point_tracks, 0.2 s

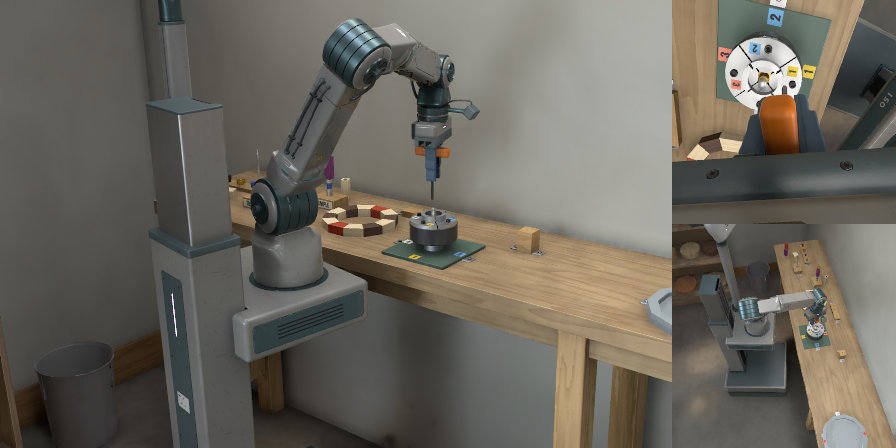R 211 -108 1944, 3 94 33, -42 31 -85, 17. Base. Camera 720, -4 -95 -32
0: (432.5, 118.8, 1.905)
1: (435.1, 170.9, 1.960)
2: (429.5, 175.3, 1.929)
base: (0.000, 0.000, 0.000)

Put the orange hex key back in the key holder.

0: (449.7, 118.5, 1.908)
1: (448.1, 171.6, 1.956)
2: (449.5, 174.1, 1.938)
